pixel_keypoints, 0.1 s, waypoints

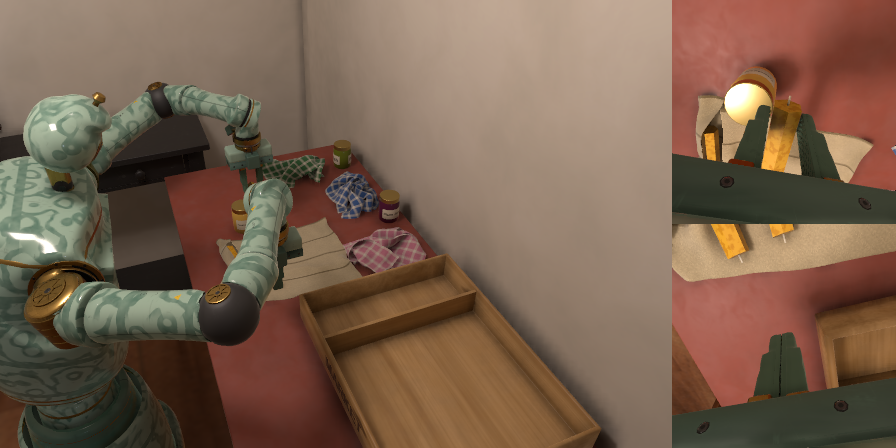R -125 124 1172, 2 81 59, 93 -23 28, 0. L -218 -98 1447, 1 81 59, 92 -24 32, 27. Base. Camera 906, -1 -80 -60

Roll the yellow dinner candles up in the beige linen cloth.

R436519500435587499447583501 L415361533426419531412423533 B500500500
